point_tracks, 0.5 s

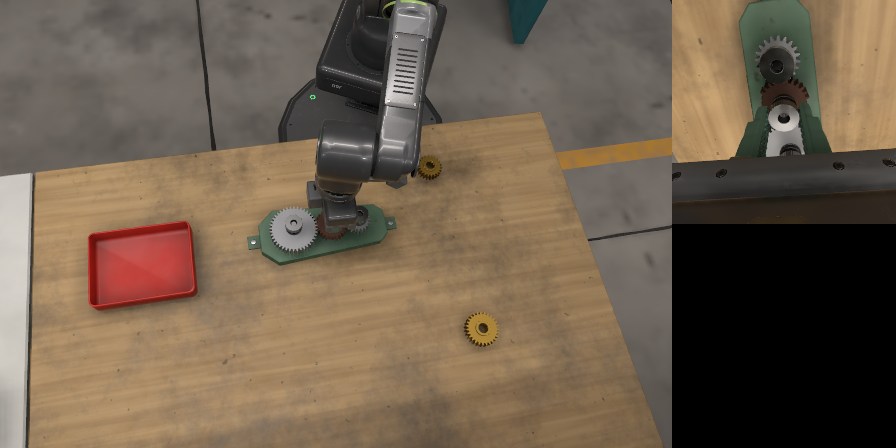R -6 -13 929, -7 38 92, 14 92 -36, 29. Base. Camera 929, 7 -38 -92
0: (336.7, 184.4, 0.818)
1: (329.5, 202.5, 0.938)
2: (333.4, 228.8, 0.920)
base: (0.000, 0.000, 0.000)

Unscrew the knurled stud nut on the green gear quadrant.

0: (336.3, 184.0, 0.818)
1: (320.1, 211.0, 0.930)
2: (343.0, 218.5, 0.928)
